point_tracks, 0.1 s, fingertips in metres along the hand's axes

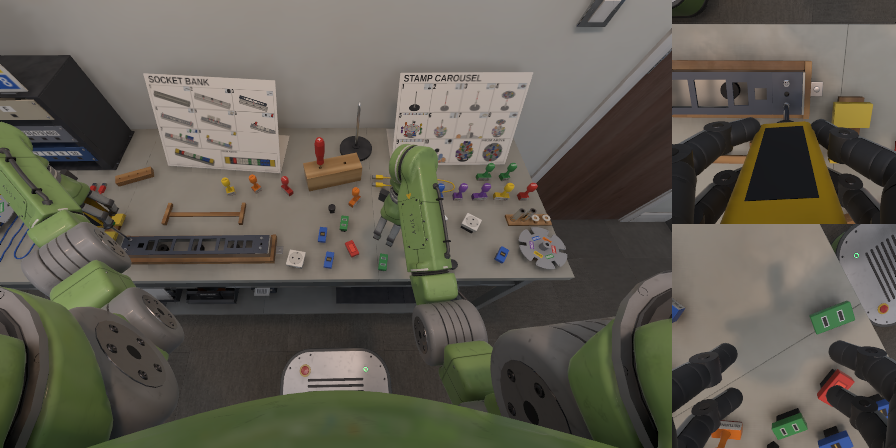R 151 9 772, 0 49 87, -52 74 -42, 64, tips 18 -40 147, 18 40 146, -18 40 146, -18 -40 146. L -612 -15 727, 1 49 87, -100 -1 2, 33, tips 18 25 146, 18 -24 146, -18 -22 145, -18 28 145. Base. Camera 802, 0 -49 -87
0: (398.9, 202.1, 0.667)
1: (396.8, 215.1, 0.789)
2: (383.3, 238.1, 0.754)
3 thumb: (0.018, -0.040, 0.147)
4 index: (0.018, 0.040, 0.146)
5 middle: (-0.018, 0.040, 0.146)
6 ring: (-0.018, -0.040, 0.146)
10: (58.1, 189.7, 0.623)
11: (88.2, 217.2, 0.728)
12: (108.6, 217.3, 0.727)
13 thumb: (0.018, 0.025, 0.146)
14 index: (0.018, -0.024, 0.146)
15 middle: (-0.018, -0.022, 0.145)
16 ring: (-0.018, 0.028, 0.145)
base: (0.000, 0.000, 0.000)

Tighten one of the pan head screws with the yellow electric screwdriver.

0: (398.7, 202.0, 0.667)
1: (396.6, 215.1, 0.789)
2: (383.1, 237.9, 0.754)
10: (60.5, 191.2, 0.628)
11: (92.8, 218.4, 0.733)
12: (107.5, 218.5, 0.732)
13 thumb: (0.017, -0.014, 0.125)
14 index: (0.021, 0.028, 0.107)
15 middle: (-0.015, 0.026, 0.112)
16 ring: (-0.014, -0.011, 0.129)
